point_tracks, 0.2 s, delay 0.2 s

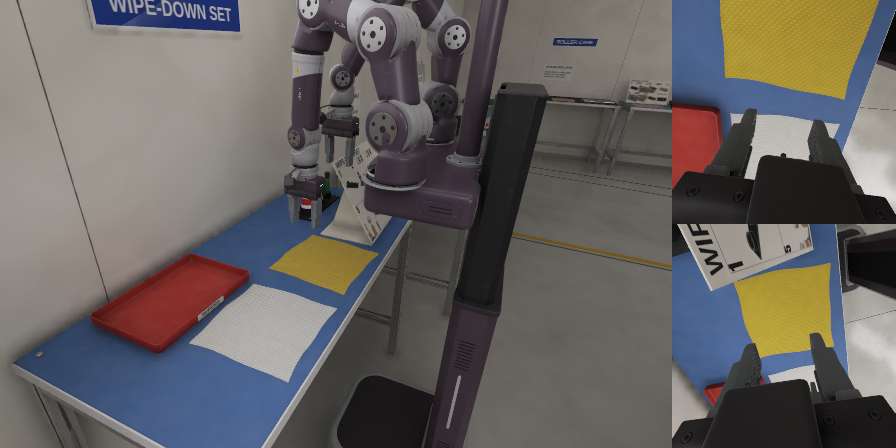R 10 -186 1079, -2 90 44, 88 23 -42, 53. L -82 -11 984, -3 89 45, 88 24 -42, 56. Base. Camera 608, 2 -90 -44
0: (339.6, 116.5, 1.026)
1: (327.5, 157.0, 1.094)
2: (349.8, 160.9, 1.063)
10: (303.7, 175.8, 0.931)
11: (316.4, 222.3, 0.969)
12: (292.3, 215.7, 1.000)
base: (0.000, 0.000, 0.000)

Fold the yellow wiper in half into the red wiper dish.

0: (338.3, 144.3, 1.057)
1: (326.6, 181.9, 1.125)
2: (348.2, 186.4, 1.095)
10: (303.5, 188.2, 0.943)
11: (316.1, 233.7, 0.981)
12: (292.2, 226.8, 1.012)
